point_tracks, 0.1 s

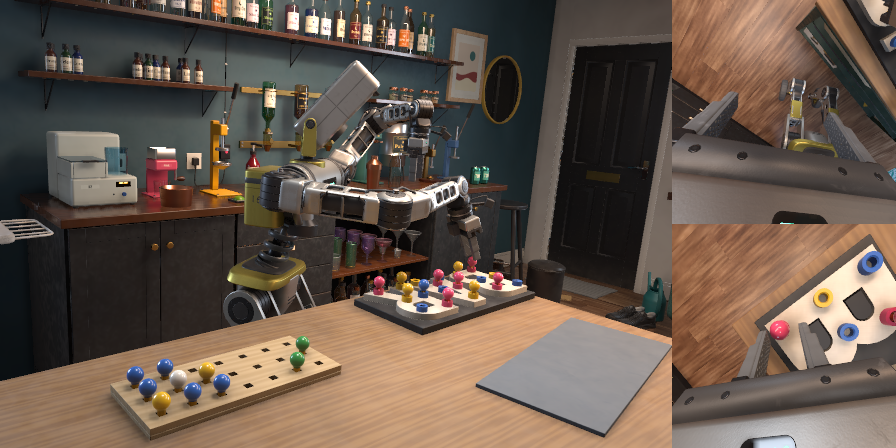R 394 86 1615, 31 90 30, 29 21 -93, 37. L 255 -153 1778, -6 98 20, -31 17 -93, 110. Base. Camera 473, 6 -98 -20
0: (460.9, 215.1, 1.579)
1: (465.8, 250.2, 1.641)
2: (476.0, 255.3, 1.588)
10: (418.0, 137.0, 1.754)
11: (411.0, 176.9, 1.717)
12: (418.3, 173.2, 1.839)
base: (0.000, 0.000, 0.000)

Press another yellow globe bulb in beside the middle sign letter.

0: (456.3, 210.9, 1.547)
1: (462.3, 247.2, 1.607)
2: (471.3, 252.4, 1.552)
10: (418.0, 137.0, 1.754)
11: (410.9, 176.9, 1.717)
12: (418.2, 173.2, 1.838)
